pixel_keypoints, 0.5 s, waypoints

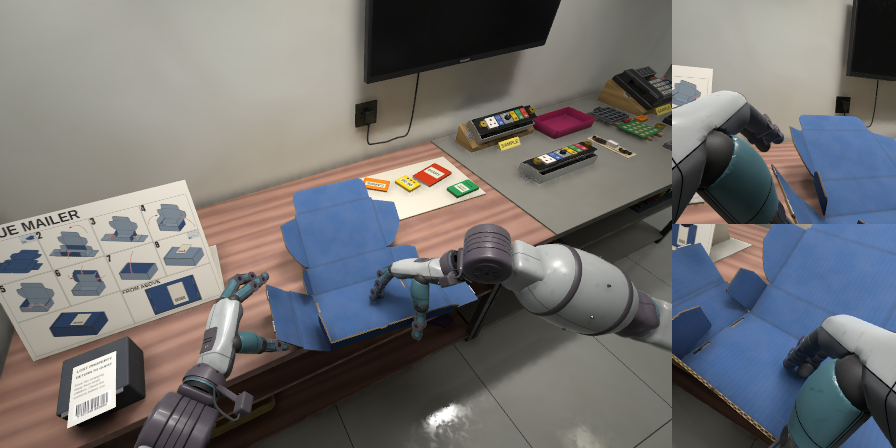R 137 197 745, -23 88 41, -59 -46 66, 114, tips 27 -11 152, 30 124 155, 7 122 153. L -134 176 664, 51 0 86, 37 90 -22, 119, tips 21 14 152, 30 -127 154, 6 -128 155. Base. Camera 697, -4 -72 -69

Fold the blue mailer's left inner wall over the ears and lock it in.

R574568519580661516539610510t494504501i500499500m499500502 L384617520446656486423570527t500493502i500499500m500501500 B500500500
